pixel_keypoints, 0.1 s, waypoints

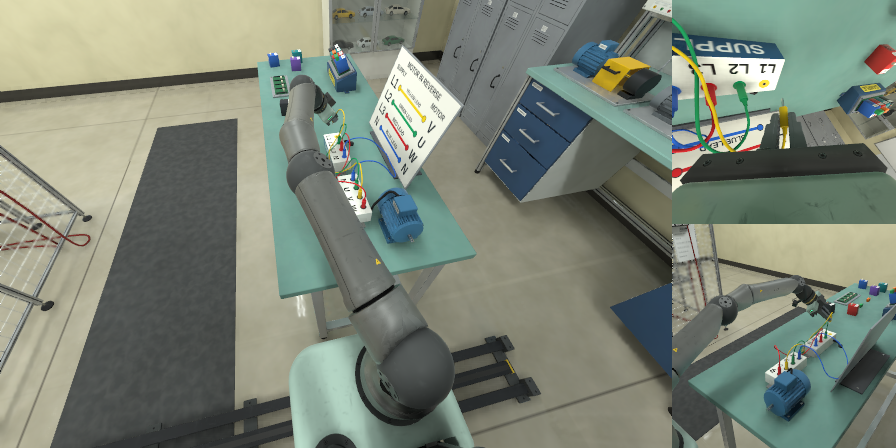R -10 -396 943, 38 -4 92, -55 -81 19, 12. Camera 652, 0 -60 -80

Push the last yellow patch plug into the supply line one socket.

R482322505499343502495339502
